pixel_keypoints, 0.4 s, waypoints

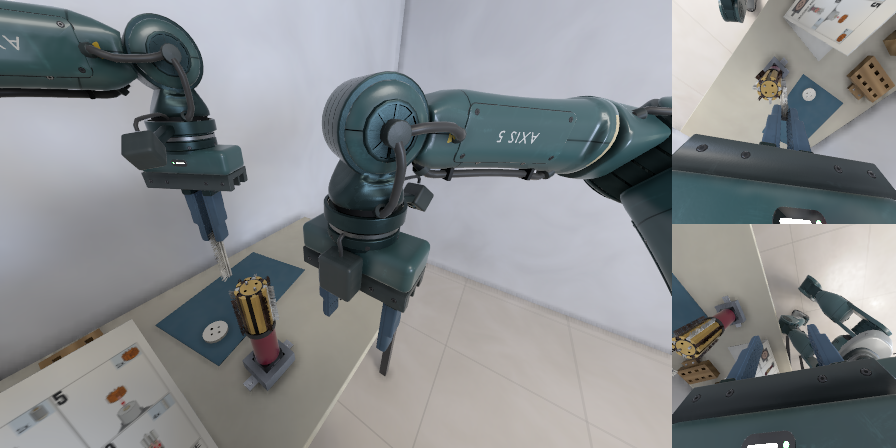R 23 111 262, -1 87 49, 80 30 -52, 64. L -181 11 333, -1 87 49, -100 -5 8, 10. Base. Head -9 29. Camera 530, 0 -87 -49

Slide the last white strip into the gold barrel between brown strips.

R525510500 L382403530395522518409521533 B500500500
